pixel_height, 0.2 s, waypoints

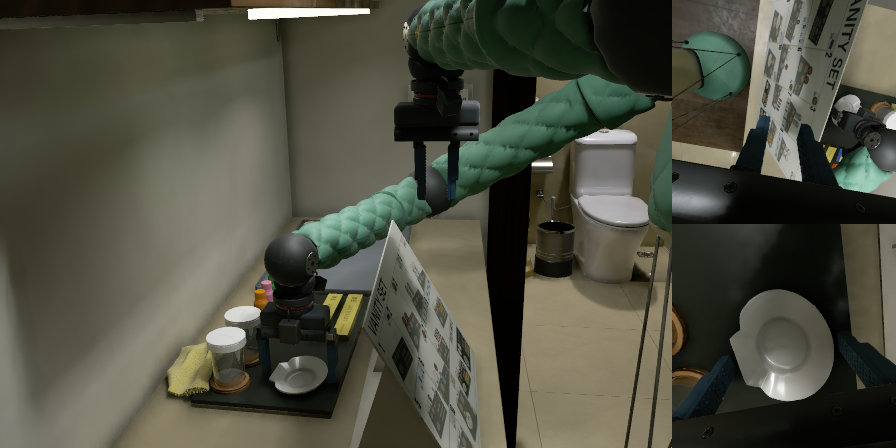R -86 586 986, 1 100 1, 97 0 -23, 108. L 131 239 871, 0 100 0, -98 1 20, 30. Base. Camera 620, -1 31 95, 100 4 0

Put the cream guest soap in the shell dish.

R298368039500500500500 L436189381 B500500500
